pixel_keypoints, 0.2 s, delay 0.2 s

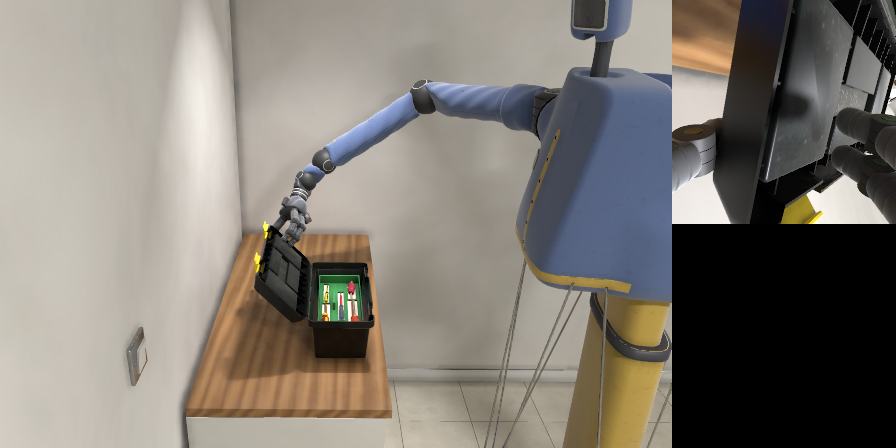R -188 58 1945, -31 80 -51, 69 -18 -70, 73, tips 0 -49 177, 15 47 178, -15 48 178. Base. Camera 1061, 1 -92 -39

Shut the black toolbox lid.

R460473496439517493459516503t500502500i500500500m500500500 B500500500
